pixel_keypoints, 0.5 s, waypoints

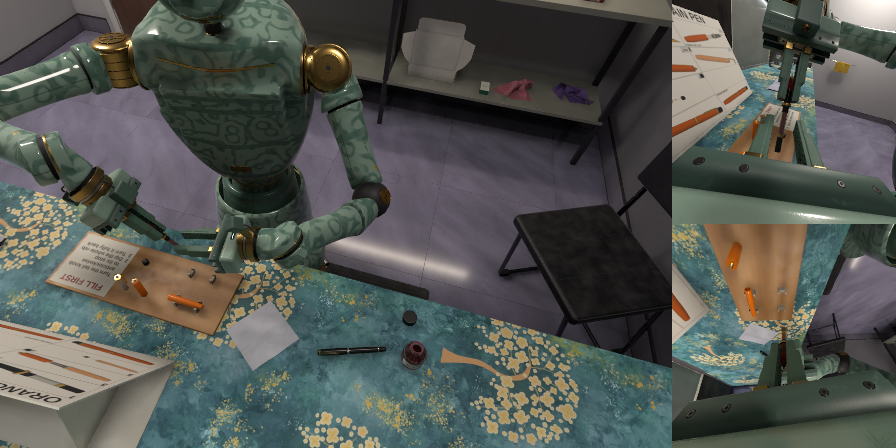R -347 14 774, 55 57 61, 5 -75 66, 8. L -298 36 794, -99 -2 14, 11 -77 63, 28. Base. Camera 1563, 3 -61 -79

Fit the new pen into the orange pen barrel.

R247449464305515469307503467 L404541451361537496351567495 B500500500
